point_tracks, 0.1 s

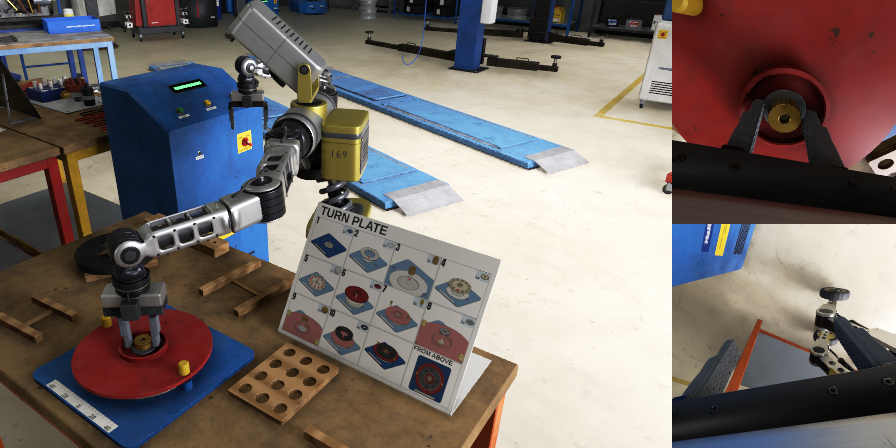R -307 -348 2038, -2 89 45, 100 -1 6, 104. L -385 230 1144, -1 89 45, 100 -2 6, 43. Base. Camera 793, 1 -89 -45
0: (246.5, 91.0, 1.984)
1: (230.6, 124.7, 2.035)
2: (266.0, 124.6, 2.042)
10: (132.2, 287.7, 1.091)
11: (157.4, 338.1, 1.146)
12: (125.0, 339.0, 1.143)
base: (0.000, 0.000, 0.000)

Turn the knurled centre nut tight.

0: (246.5, 91.0, 1.984)
1: (230.6, 124.7, 2.035)
2: (266.0, 124.7, 2.042)
10: (132.1, 287.7, 1.090)
11: (157.0, 333.3, 1.160)
12: (125.0, 344.0, 1.129)
